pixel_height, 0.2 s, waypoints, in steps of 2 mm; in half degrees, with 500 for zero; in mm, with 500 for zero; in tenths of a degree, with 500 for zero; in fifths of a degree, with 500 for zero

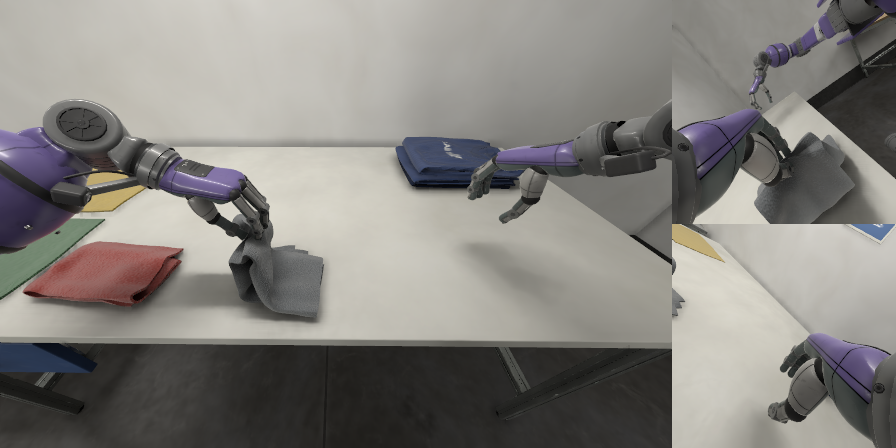R 281 235 335, -6 99 13, -42 -14 90, 50, tips 15 14 124, 21 79 125, 4 79 125, -13 80 122. L -145 252 276, 32 95 0, -95 32 0, 8, tips 16 -38 123, 21 -61 125, 4 -61 125, -12 -56 122. Base. Head 0 40. Camera 1169, 0 64 76, 100 0 0

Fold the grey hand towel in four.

R489203467500500500501t500500500i500500500m500500500r500499500 L241238452500500496492t501484494i499512496m500505498r500500500 B500500500
